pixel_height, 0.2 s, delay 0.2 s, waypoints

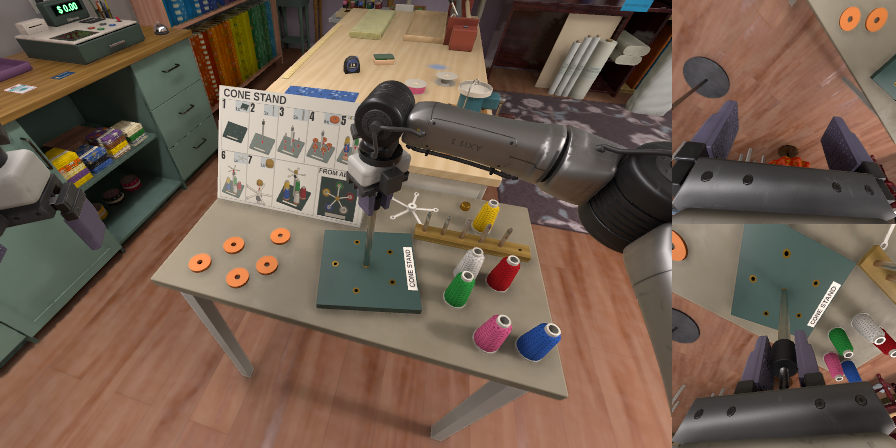R 71 378 410, 0 100 0, 88 0 48, 25. L -340 266 218, 0 100 0, 94 0 34, 94. Base. Head -20 47. Camera 603, 0 73 68, 100 0 0

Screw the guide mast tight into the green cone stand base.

R373201225500594500495 L042242337 B500500500 E501500
